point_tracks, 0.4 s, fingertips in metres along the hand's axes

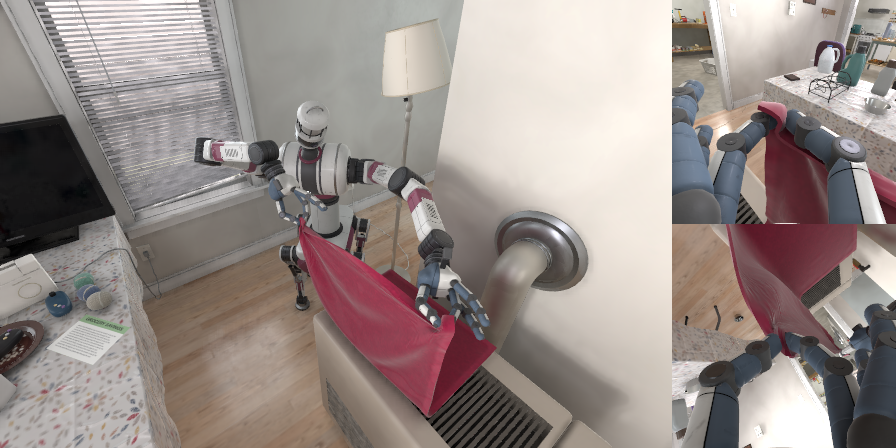R -108 -15 949, 48 87 1, 87 -48 -12, 0, tips 0 -10 143, 23 78 145, 0 5 147, -23 78 145. L 217 199 636, -20 60 -78, -98 -9 18, 0, tips 0 8 144, 23 -77 145, 0 -4 147, -23 -78 145. Camera 1615, -3 -82 -57
0: (280.8, 183.8, 0.948)
1: (297.0, 219.6, 0.950)
2: (302.6, 216.5, 0.948)
3 thumb: (0.000, -0.010, 0.143)
4 index: (0.023, 0.078, 0.145)
5 middle: (0.000, 0.005, 0.147)
6 ring: (-0.023, 0.078, 0.145)
10: (437.1, 277.0, 0.729)
11: (435.5, 319.2, 0.637)
12: (445.6, 320.6, 0.634)
13 thumb: (0.000, 0.008, 0.144)
14 index: (0.023, -0.077, 0.145)
15 middle: (0.000, -0.004, 0.147)
16 ring: (-0.023, -0.078, 0.145)

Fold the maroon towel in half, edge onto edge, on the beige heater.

0: (291.3, 186.4, 0.972)
1: (306.9, 221.4, 0.979)
2: (312.4, 218.4, 0.977)
3 thumb: (0.000, 0.017, 0.127)
5 middle: (0.000, -0.038, 0.112)
10: (442.9, 275.2, 0.744)
11: (442.8, 320.0, 0.661)
12: (452.5, 321.2, 0.658)
13 thumb: (0.000, -0.020, 0.126)
14 index: (0.023, -0.078, 0.145)
15 middle: (0.000, 0.040, 0.111)
